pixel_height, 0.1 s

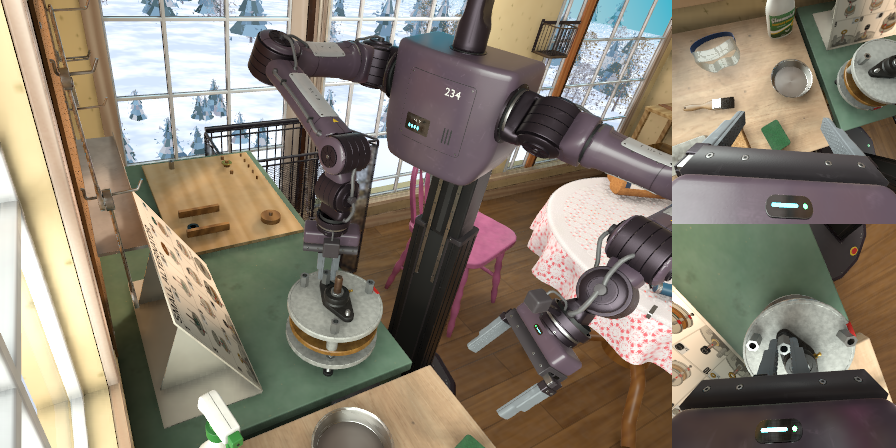R 52 665 765, 0 100 0, 100 0 1, 16. L 303 577 456, -56 83 -8, -13 0 99, 110. Base. Camera 836, 6 57 82, 99 -11 0

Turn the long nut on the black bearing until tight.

R326272170500521500515 L490375258500500500500 B500500500
